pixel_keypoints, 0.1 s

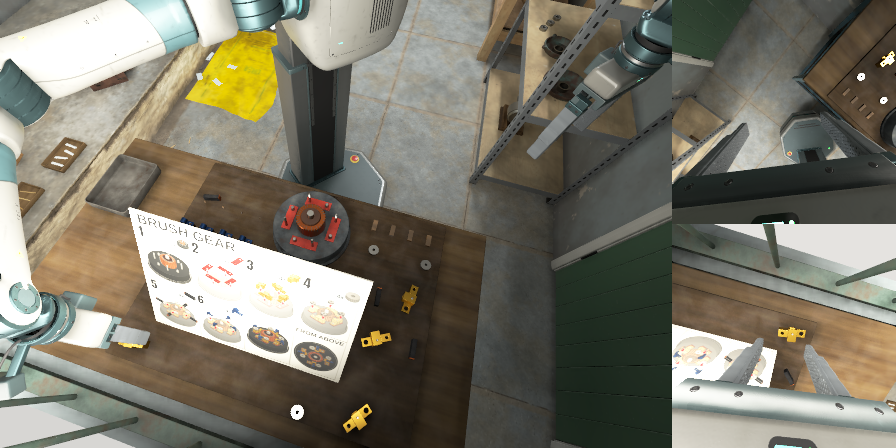R -413 211 603, -2 42 91, -98 -17 6, 73. L 443 -173 620, -3 43 90, -85 47 -25, 128. Base. Camera 746, 3 -43 -90

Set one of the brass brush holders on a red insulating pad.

R242659542307675534263664532 L771294500696391500745347500
